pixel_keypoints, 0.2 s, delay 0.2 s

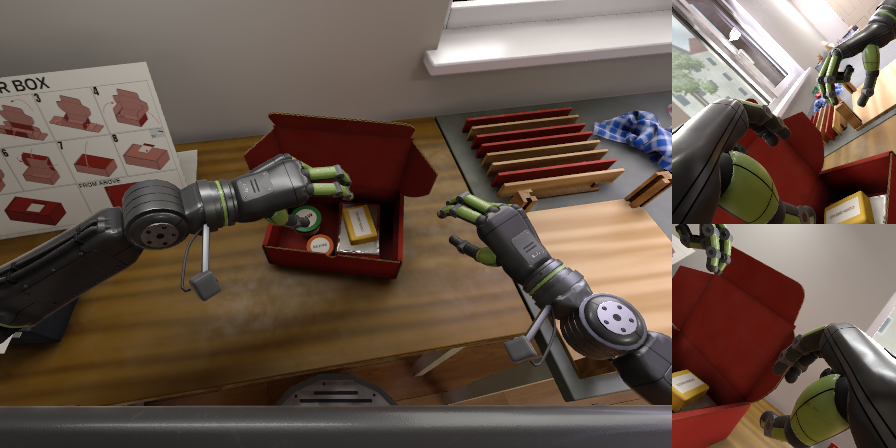R 189 4 527, -40 -17 90, -35 -88 -32, 37, tips 15 21 125, 24 72 125, 6 73 125, -10 40 66, -21 39 60. L -20 -26 494, 55 14 83, -75 53 41, 71, tips 15 -3 125, 24 -89 125, 6 -90 125, -10 -40 66, -22 -39 60. Base. Head 0 57. Camera 1409, 0 -54 -84

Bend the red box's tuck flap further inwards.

R613575528576555527572516540t499503499i500498499m500497500r500501500l500500500 L405430404469463410499402386t500499500i500500500m500501501r500500500l501500500 B500500500
